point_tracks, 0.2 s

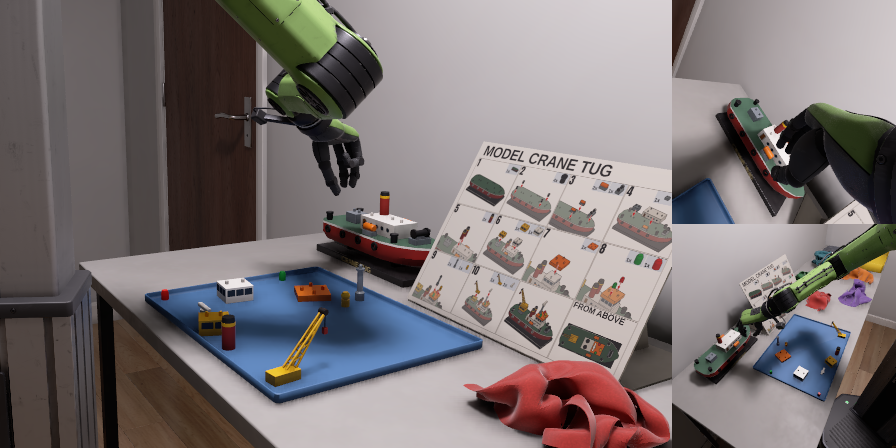R 10 -73 1342, 22 93 30, 49 -37 79, 26, tips 15 26 124, 24 67 125, 6 68 125, -10 40 66. Base. Camera 397, 2 -98 -22
0: (326.3, 118.5, 1.306)
1: (334.5, 187.0, 1.324)
2: (346.9, 178.7, 1.360)
3: (0.015, 0.026, 0.124)
4: (0.024, 0.067, 0.125)
5: (0.006, 0.068, 0.125)
6: (-0.010, 0.040, 0.066)
base: (0.000, 0.000, 0.000)

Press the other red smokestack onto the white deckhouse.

0: (305.1, 122.5, 1.271)
1: (314.7, 192.9, 1.286)
2: (324.4, 184.6, 1.327)
